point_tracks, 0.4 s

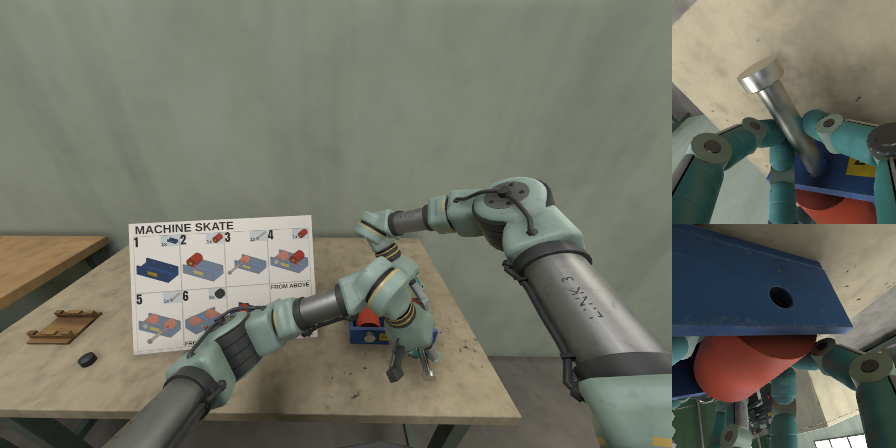R 211 216 556, 50 87 0, 84 -48 -25, 39, tips 0 -60 146, 10 6 144, -10 5 144. L 192 271 482, 50 72 48, -87 43 26, 8, tips 0 23 147, 6 -4 146, -5 -4 146. Base. Camera 515, 0 -88 -48
0: (395.8, 268.1, 0.555)
1: (408.9, 314.5, 0.563)
2: (431.2, 305.3, 0.548)
3: (0.000, -0.060, 0.146)
4: (0.010, 0.006, 0.144)
5: (-0.010, 0.005, 0.144)
10: (404.9, 320.6, 0.424)
11: (418.0, 350.7, 0.486)
12: (430.7, 347.0, 0.479)
13: (0.000, 0.023, 0.147)
14: (0.006, -0.004, 0.146)
15: (-0.005, -0.004, 0.146)
base: (0.000, 0.000, 0.000)

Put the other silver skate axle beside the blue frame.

0: (395.8, 267.8, 0.555)
1: (411.7, 313.1, 0.561)
2: (428.3, 306.3, 0.550)
3: (0.000, -0.041, 0.146)
4: (0.008, -0.005, 0.140)
5: (-0.010, -0.002, 0.142)
10: (407.7, 329.7, 0.412)
11: (417.2, 346.6, 0.493)
12: (428.7, 343.0, 0.486)
13: (0.000, 0.009, 0.141)
14: (-0.010, 0.006, 0.136)
15: (0.012, 0.007, 0.135)
